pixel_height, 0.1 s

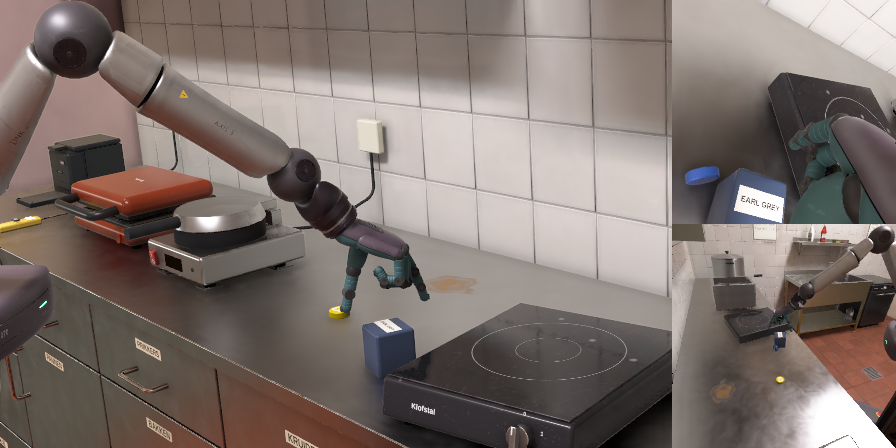R 26 538 1565, 2 100 0, 99 -2 13, 71, tips 15 -12 123, 15 106 123, 6 43 75, -9 38 69, -21 38 62. Camera 648, -2 26 97, 100 9 0

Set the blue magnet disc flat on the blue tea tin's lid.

R385298110499502501487t500511501i500482502m500500500r499502497l499501498
